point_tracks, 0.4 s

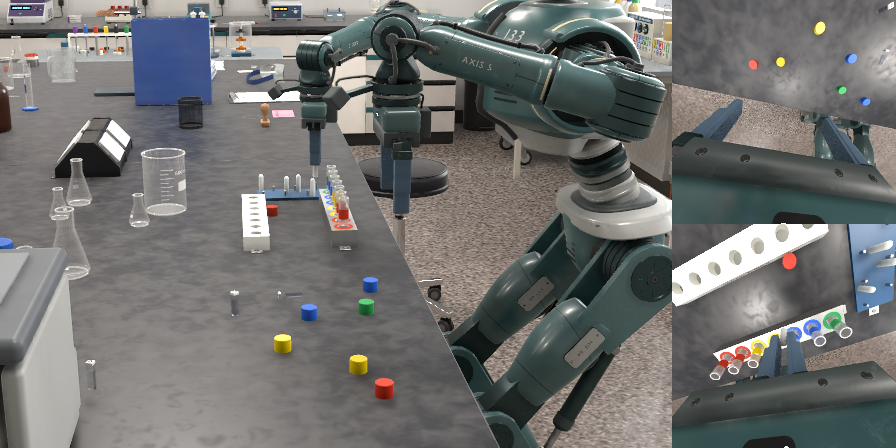R -42 -134 2084, 0 95 30, 6 -30 95, 10. L 79 -43 1374, 0 95 30, -9 -30 95, 110. Base. Camera 613, 0 -96 -29
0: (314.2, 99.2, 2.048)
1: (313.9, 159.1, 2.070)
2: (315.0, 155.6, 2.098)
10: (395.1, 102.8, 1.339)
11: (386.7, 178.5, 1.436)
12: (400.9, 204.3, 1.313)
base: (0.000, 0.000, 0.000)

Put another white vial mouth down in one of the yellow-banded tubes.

0: (337.6, 99.9, 1.978)
1: (338.2, 161.7, 2.000)
2: (336.9, 158.5, 2.026)
10: (395.3, 102.7, 1.339)
11: (386.8, 178.5, 1.436)
12: (401.0, 204.3, 1.313)
